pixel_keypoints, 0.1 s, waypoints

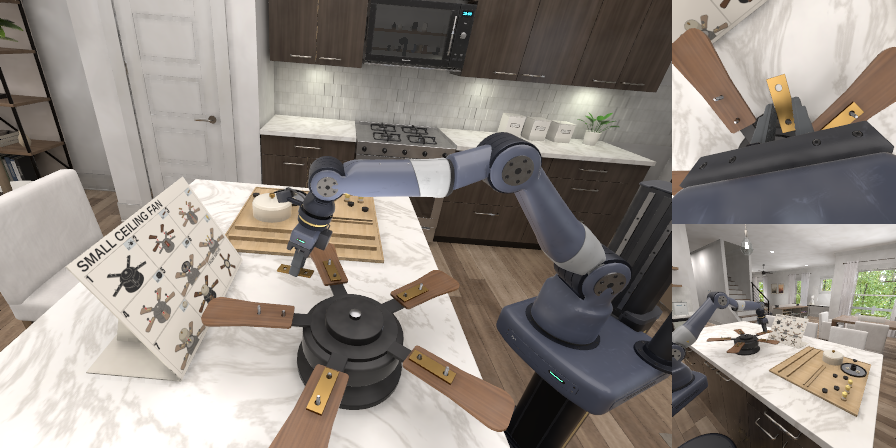R -86 94 745, -31 81 50, 26 -43 86, 25. Base. Camera 614, 7 -88 -47

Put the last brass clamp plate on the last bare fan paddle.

R459527396439605401442589395 B500500500
